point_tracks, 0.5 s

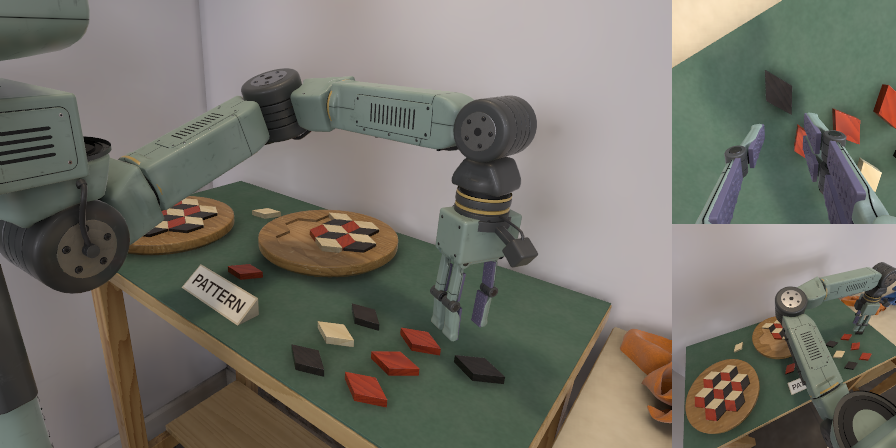R 167 120 617, -4 92 39, -92 12 -37, 42. Base. Camera 1270, 3 -92 -38
0: (476.6, 230.8, 0.571)
1: (481.9, 310.3, 0.629)
2: (442.6, 319.2, 0.606)
base: (0.000, 0.000, 0.000)

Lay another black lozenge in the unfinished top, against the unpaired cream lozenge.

0: (498.4, 250.6, 0.547)
1: (502.5, 331.4, 0.605)
2: (462.6, 342.0, 0.581)
